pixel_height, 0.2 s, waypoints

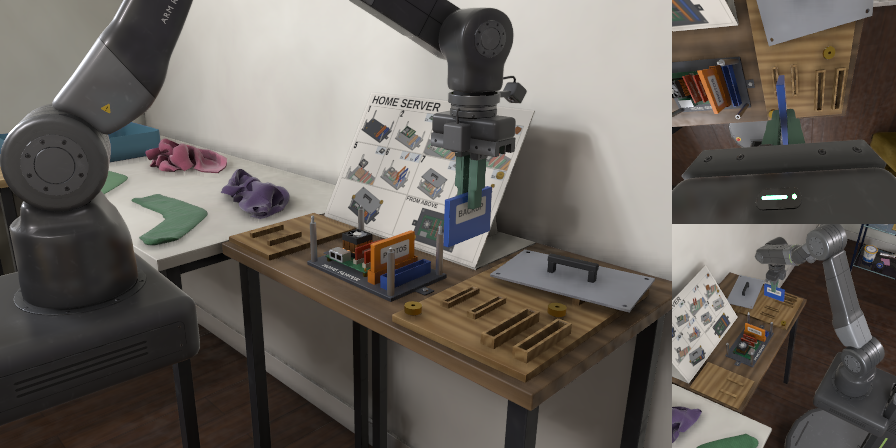R 187 261 863, 0 100 0, 66 0 -75, 8. Base. Camera 446, -1 32 95, 100 2 0

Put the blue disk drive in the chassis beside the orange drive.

R427173205500499500498 B500500500
